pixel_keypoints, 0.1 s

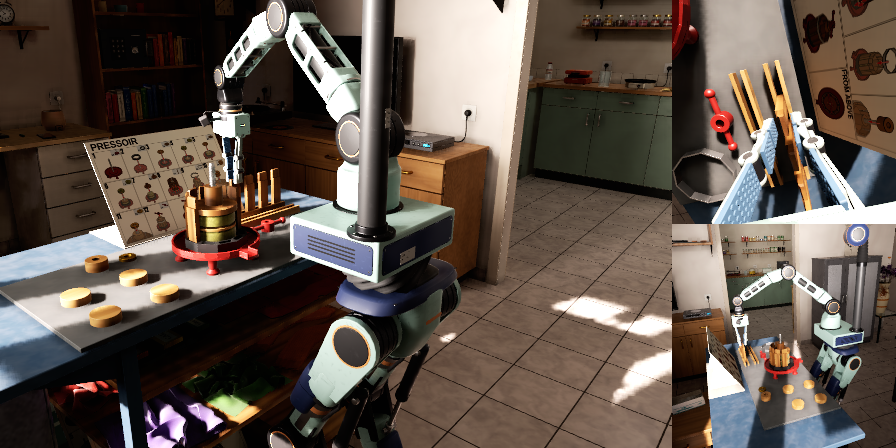R -299 -143 1653, -1 94 33, -76 -22 61, 22. Base. Camera 1363, 1 -94 -33

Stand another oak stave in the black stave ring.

R396371502403434502393430502 B500500500
